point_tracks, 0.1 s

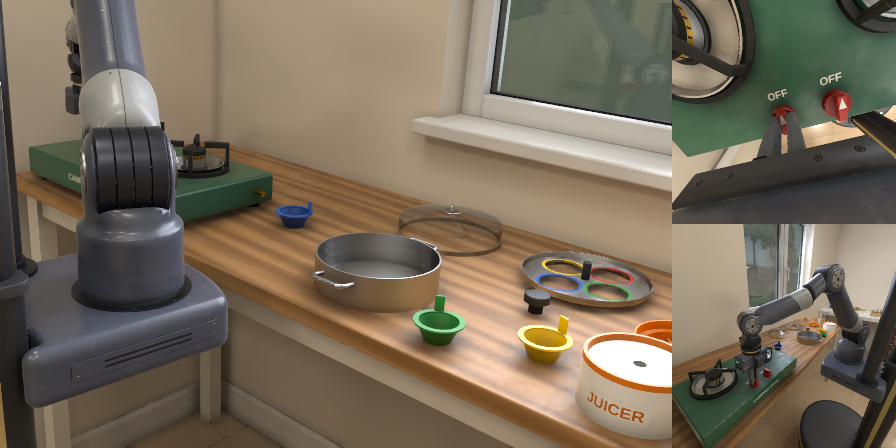R -494 -152 1583, -6 94 33, 74 26 -62, 11. Base. Camera 1350, 5 -94 -33
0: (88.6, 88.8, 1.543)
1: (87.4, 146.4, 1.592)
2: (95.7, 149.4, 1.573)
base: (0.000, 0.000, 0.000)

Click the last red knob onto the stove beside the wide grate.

0: (88.5, 88.2, 1.543)
1: (85.5, 145.2, 1.596)
2: (97.4, 149.5, 1.569)
